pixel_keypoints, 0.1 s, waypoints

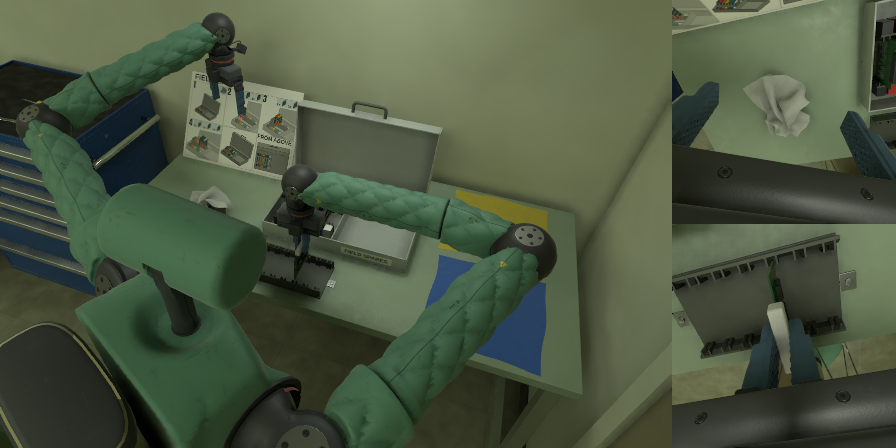R -90 58 1209, -4 73 68, 94 25 -22, 11. L -319 -361 1365, -3 73 68, 72 49 -49, 110. Base. Camera 1835, 3 -73 -68

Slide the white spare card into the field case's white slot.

R464465479462516480469519481 L387259500406329500379306500 B500500500
